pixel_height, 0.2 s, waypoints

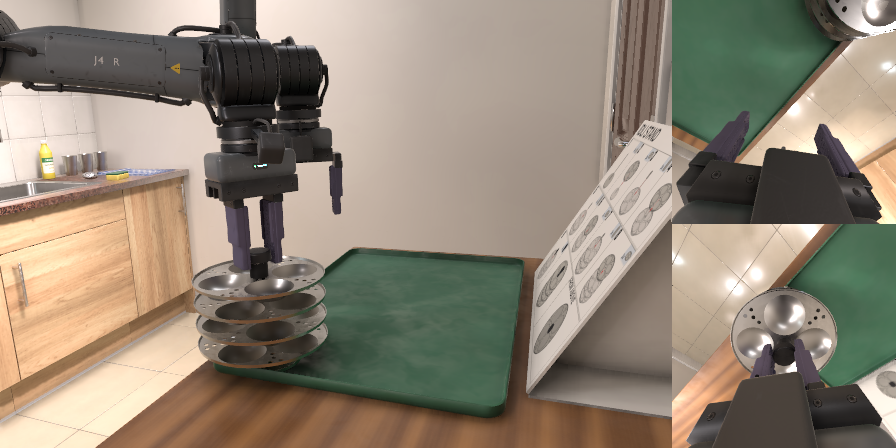R -100 170 607, 0 100 1, 83 -1 56, 30. L -58 157 821, 0 100 1, -99 0 -13, 94. Base. Camera 308, -1 22 98, 100 4 0

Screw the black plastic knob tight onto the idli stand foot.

R256254137500500500511 L302207151 B500500500
